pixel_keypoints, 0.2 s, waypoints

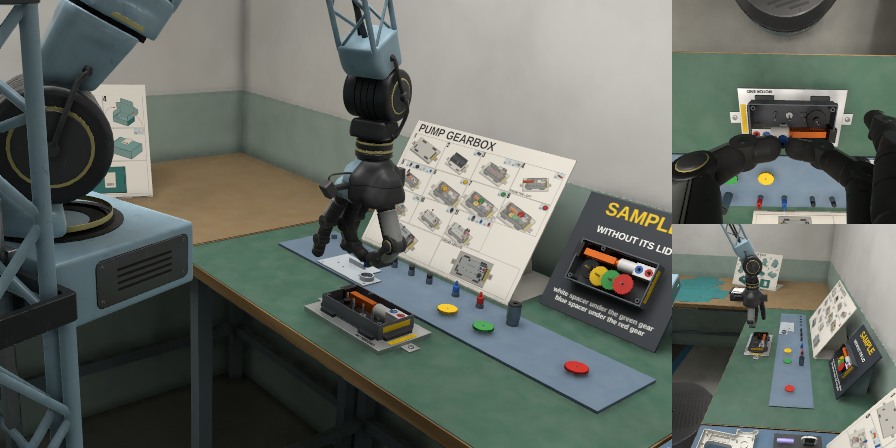R 51 61 1251, -5 95 32, -60 -28 75, 4, tips 0 -15 158, 30 96 176, 0 12 160, -30 96 176. Camera 579, 5 -95 -32

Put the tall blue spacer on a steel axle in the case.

R534454498533560500525555496t500506496i500500500m500494498r500500500
